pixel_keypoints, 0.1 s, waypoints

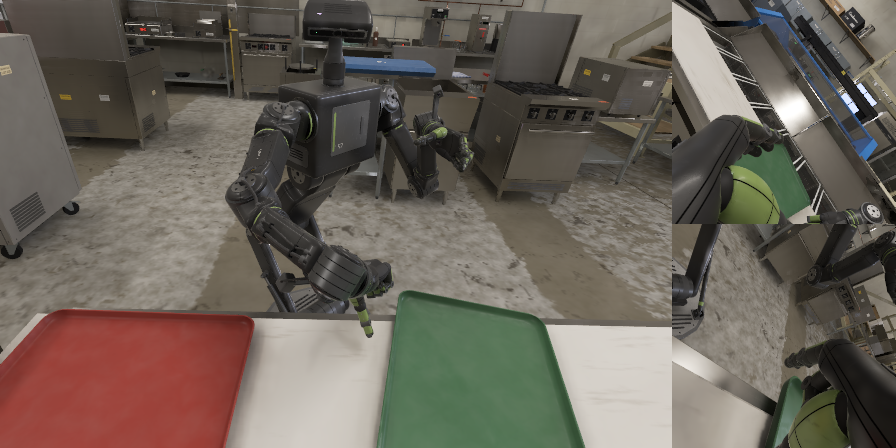R 71 159 720, 33 77 54, 18 -61 77, 70, tips 15 -12 123, 21 106 124, 6 40 64, -10 37 58, -21 38 55. L 250 -179 882, -53 44 -73, -85 -36 39, 96, tips 15 12 123, 21 -106 124, 4 -106 125, -13 -107 122, -28 -104 102. Camera 578, 5 -85 -52

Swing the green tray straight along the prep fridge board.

R528559507547650507546600504t500500500i500500500m500499501r500500500l501500500 L617367500580377500627397500
